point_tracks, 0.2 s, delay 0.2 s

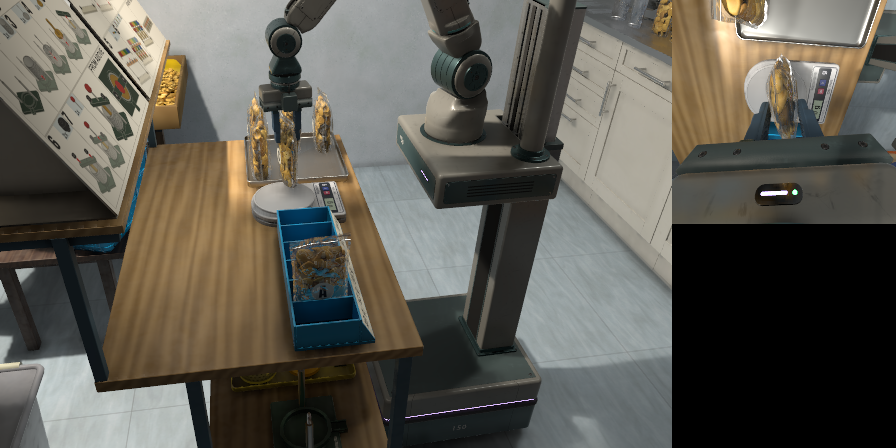R -113 -204 1348, -1 83 56, 95 -16 27, 34. Base. Camera 747, 1 -84 -55
0: (284.2, 84.6, 1.281)
1: (274.6, 136.1, 1.341)
2: (297.5, 133.2, 1.355)
base: (0.000, 0.000, 0.000)

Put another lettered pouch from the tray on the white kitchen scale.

0: (280.9, 100.7, 1.261)
1: (271.8, 152.4, 1.320)
2: (293.5, 149.1, 1.335)
